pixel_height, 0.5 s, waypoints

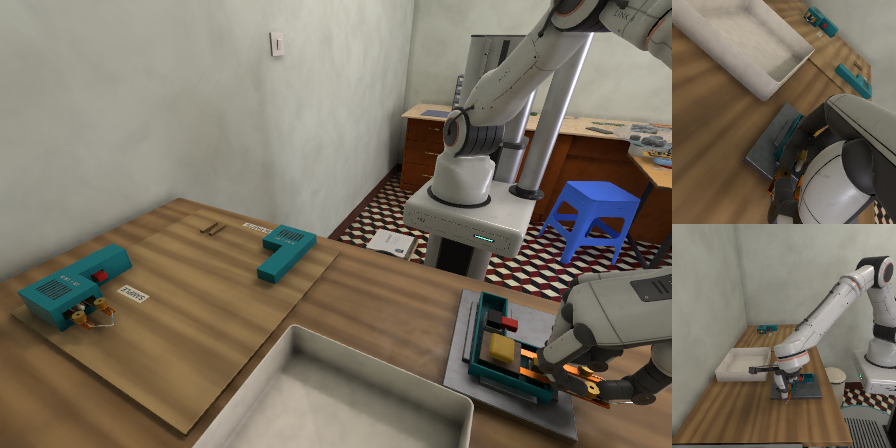R 320 390 237, 0 100 0, -95 0 32, 1, tips 22 49 155, 28 81 156, 9 63 98, -14 59 88, -31 57 79. Base. Camera 433, 0 51 86, 100 0 0

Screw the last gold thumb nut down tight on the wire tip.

R585391043500500500508t503494500i498505500m500500499r500500499l501500500 B500500500
